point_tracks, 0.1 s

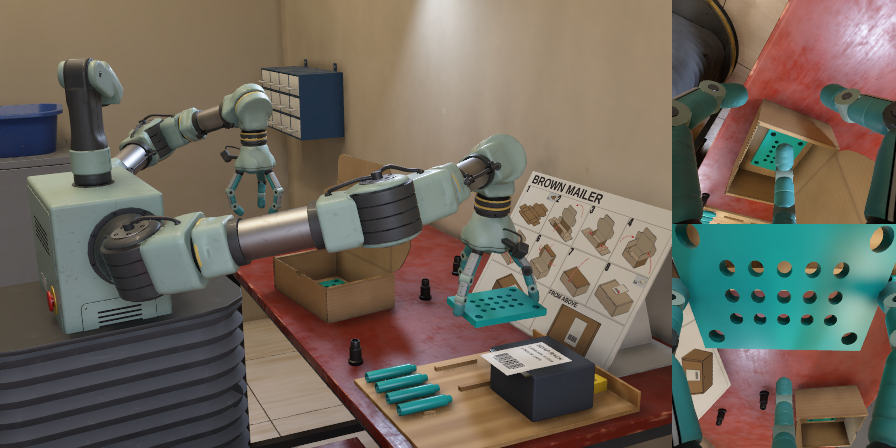R 257 119 1359, -2 93 36, -99 -7 12, 140, tips 0 -85 145, 72 44 145, -56 33 152. L -180 -36 1804, 3 96 26, 10 -27 96, 67, tips 0 41 144, 36 -20 144, -36 -20 144. Base. Camera 604, -3 -96 -26
0: (489.1, 227.0, 1.315)
1: (529.8, 294.9, 1.349)
2: (436.4, 287.7, 1.368)
3: (0.000, -0.085, 0.145)
4: (0.072, 0.044, 0.145)
5: (-0.056, 0.033, 0.152)
10: (253.9, 155.9, 1.772)
11: (260.4, 202.7, 1.845)
12: (253.1, 212.0, 1.762)
13: (0.000, 0.041, 0.144)
14: (0.036, -0.020, 0.144)
15: (-0.036, -0.020, 0.144)
base: (0.000, 0.000, 0.000)

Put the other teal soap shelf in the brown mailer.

0: (472.3, 219.0, 1.331)
1: (508.6, 283.8, 1.373)
2: (425.7, 282.1, 1.375)
3: (-0.001, -0.072, 0.150)
4: (0.059, 0.027, 0.151)
5: (-0.054, 0.032, 0.152)
10: (253.9, 155.9, 1.772)
11: (260.4, 202.7, 1.845)
12: (253.2, 212.0, 1.762)
